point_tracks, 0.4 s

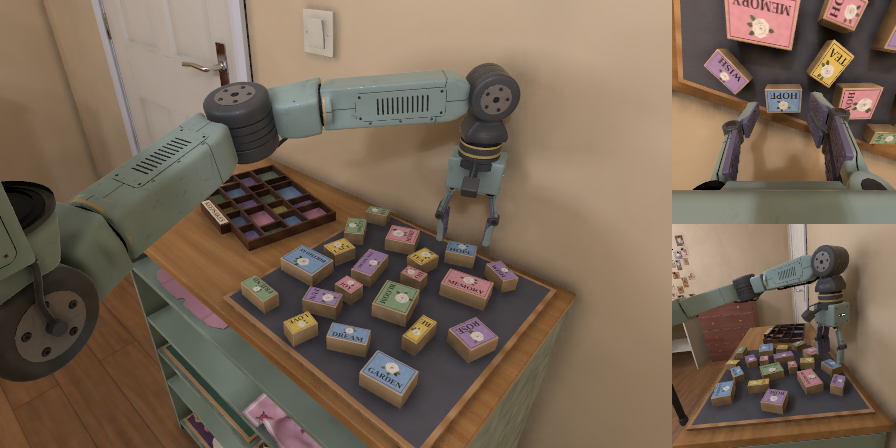R 226 13 771, 1 83 56, -92 -20 32, 63. Base. Camera 494, 0 -84 -53
0: (474.9, 169.0, 0.703)
1: (487.9, 235.3, 0.757)
2: (440.0, 225.4, 0.784)
base: (0.000, 0.000, 0.000)

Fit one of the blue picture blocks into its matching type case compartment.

0: (474.0, 172.2, 0.706)
1: (487.3, 237.8, 0.760)
2: (439.5, 228.1, 0.787)
